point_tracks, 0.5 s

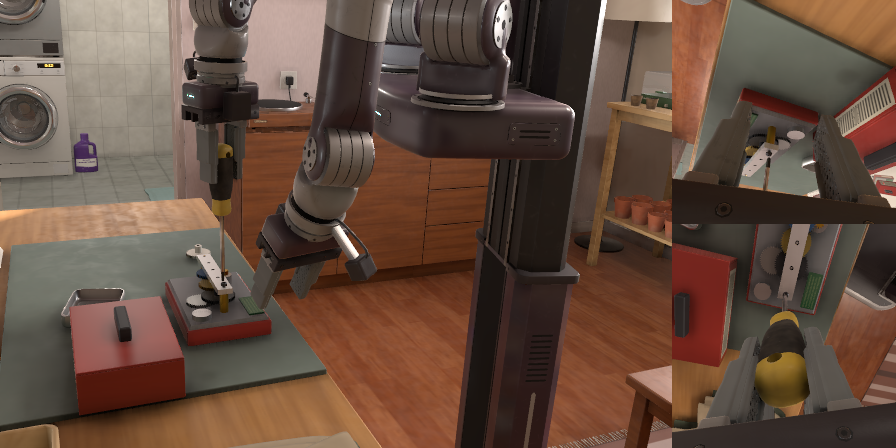R -160 -74 960, -5 95 32, 70 -19 69, 32. L -71 85 884, -33 71 62, -80 15 -59, 49. Base. Camera 1331, 4 -95 -31
0: (220.1, 83.2, 0.922)
1: (204.7, 173.0, 0.942)
2: (235.3, 167.6, 0.978)
10: (308.3, 222.9, 0.809)
11: (256.3, 294.8, 0.863)
12: (301.9, 283.8, 0.904)
base: (0.000, 0.000, 0.000)

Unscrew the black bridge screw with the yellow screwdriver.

0: (218.7, 83.2, 0.921)
1: (214.3, 169.2, 0.964)
2: (226.7, 171.0, 0.957)
10: (308.5, 222.8, 0.809)
11: (256.4, 294.7, 0.863)
12: (302.1, 283.7, 0.904)
